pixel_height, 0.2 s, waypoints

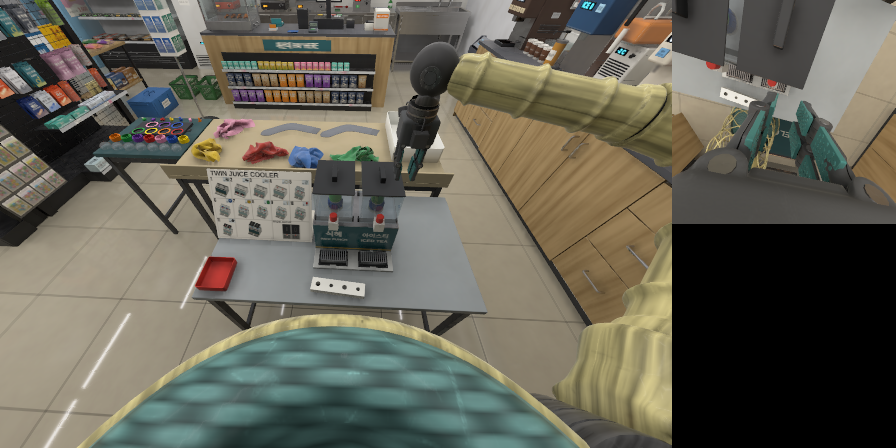R 186 374 500, 0 100 1, 100 0 -5, 28. Base. Head 1 50. Camera 813, 0 77 64, 100 0 0

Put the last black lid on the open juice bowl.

R407172440499500500500 B500500500
